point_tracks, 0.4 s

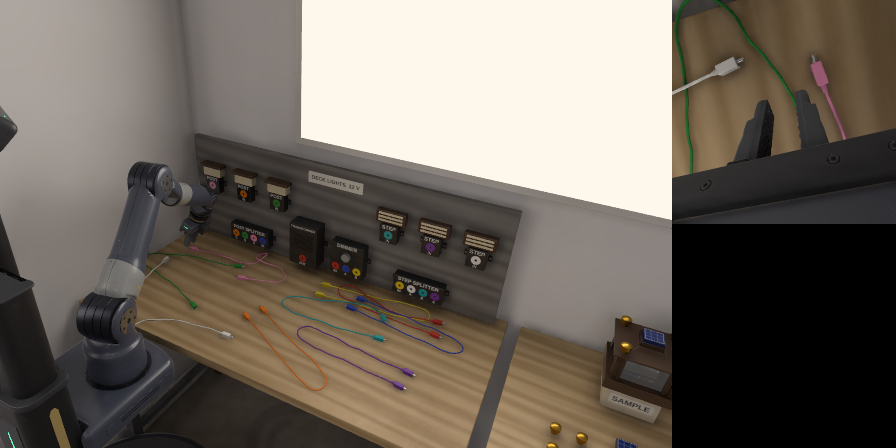R -526 61 1817, -40 69 60, 43 -44 79, 24. Base. Camera 1037, 4 -87 -49
0: (196.8, 216.8, 1.744)
1: (184.9, 242.9, 1.799)
2: (192.9, 237.3, 1.834)
base: (0.000, 0.000, 0.000)

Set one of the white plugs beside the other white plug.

0: (178.4, 220.4, 1.702)
1: (170.1, 242.2, 1.781)
2: (182.6, 238.5, 1.805)
